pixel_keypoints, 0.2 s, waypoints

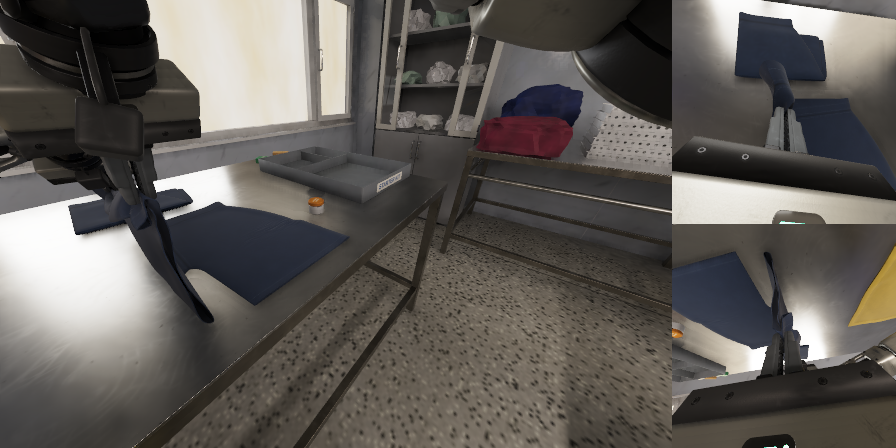R -212 -37 240, -41 57 71, -62 39 -68, 4. L -482 -83 480, -43 28 86, 81 -29 51, 3. Base. Head 10 30. Camera 326, 0 -87 -50

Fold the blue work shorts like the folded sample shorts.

R262268495312443491290450503 L246396500281441497270443504
